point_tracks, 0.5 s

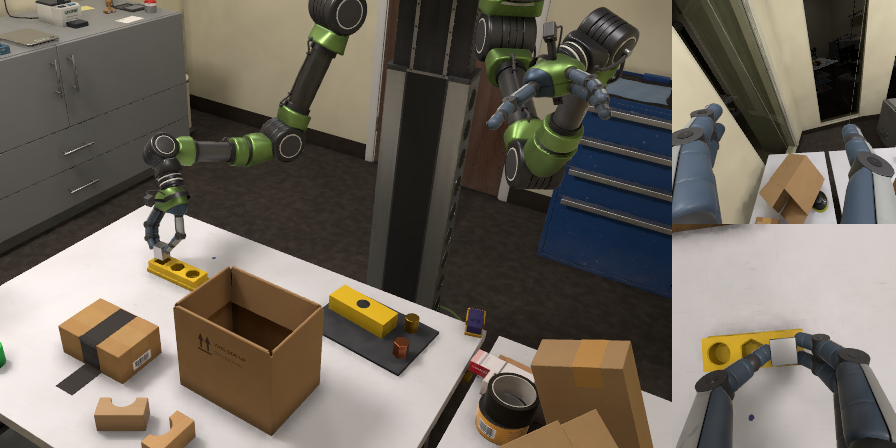R -434 53 1611, -26 95 16, -86 -31 41, 22, tips 0 -20 145, 12 19 147, -12 19 147. L 297 -156 909, -33 61 -72, -88 9 48, 126, tips 0 75 145, 12 -74 147, -12 -74 147. Camera 1719, 5 -85 -52
0: (171.6, 198.0, 1.592)
1: (167.2, 246.9, 1.602)
2: (154.5, 241.5, 1.620)
3: (0.000, -0.020, 0.145)
4: (0.012, 0.019, 0.147)
5: (-0.012, 0.019, 0.147)
10: (553.7, 74.2, 0.996)
11: (494.8, 120.3, 0.944)
12: (602.0, 102.6, 0.875)
13: (0.000, 0.075, 0.145)
14: (0.012, -0.074, 0.147)
15: (-0.012, -0.074, 0.147)

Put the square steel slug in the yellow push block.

0: (171.8, 201.1, 1.597)
1: (164.9, 248.7, 1.610)
2: (156.9, 245.2, 1.622)
3: (0.000, -0.001, 0.137)
4: (0.012, 0.003, 0.141)
5: (-0.012, 0.003, 0.141)
10: (553.7, 74.1, 0.996)
11: (494.8, 120.2, 0.944)
12: (602.0, 102.6, 0.875)
